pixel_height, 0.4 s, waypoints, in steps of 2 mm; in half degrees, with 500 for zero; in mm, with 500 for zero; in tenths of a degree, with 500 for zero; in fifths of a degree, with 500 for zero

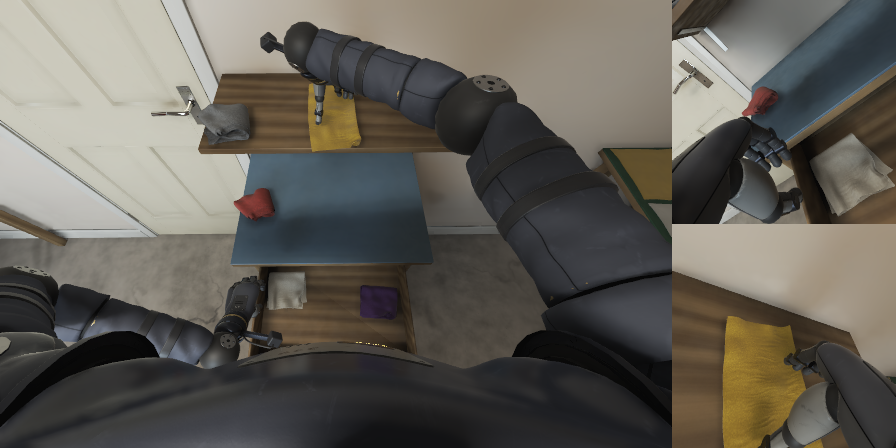R -14 448 585, 1 100 2, 50 -2 86, 96, tips 15 -12 123, 21 104 125, 4 106 126, -13 107 121, -28 104 102. L -214 738 161, 0 98 21, 1 21 -98, 34, tips 15 -22 124, 21 -72 126, 4 -71 125, -13 -72 122, -27 -74 109. Base. Head 0 62. Camera 1601, 0 88 47, 100 0 0

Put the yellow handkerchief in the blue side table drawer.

R330110579512484495476t501516502i500484501m500482500r500480500l501486506 L259297432500500500501t500500500i500499499m500500500r500500500 B500500500
